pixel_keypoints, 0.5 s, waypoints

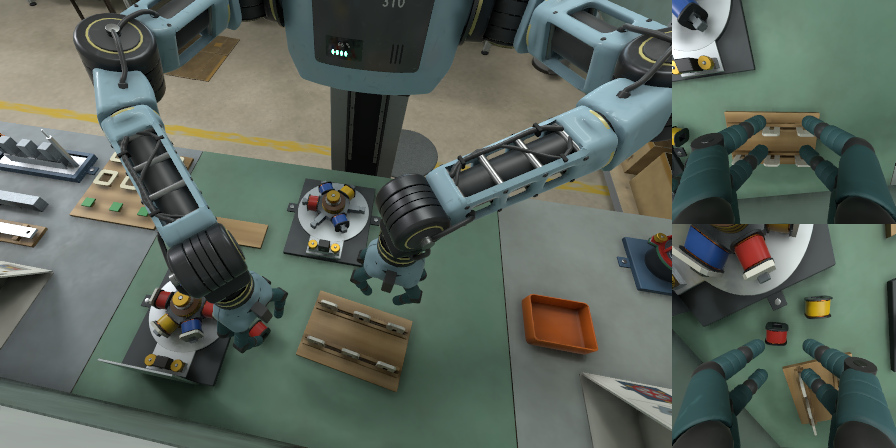R -131 164 563, 7 55 83, 56 -71 43, 38, tips 19 -27 131, 19 27 131, -19 27 131, -19 -27 131. L 84 103 562, -1 52 85, 95 28 -17, 36, tips 18 26 131, 19 -26 131, -19 -26 131, -19 26 131. Base. Camera 647, 0 -53 -85

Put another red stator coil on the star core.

R407623526417679521438643516t500500501i500500500m500500500r500500500 L560541502562596502533581501t500500500i500500500m500500500r500500500 B500500500
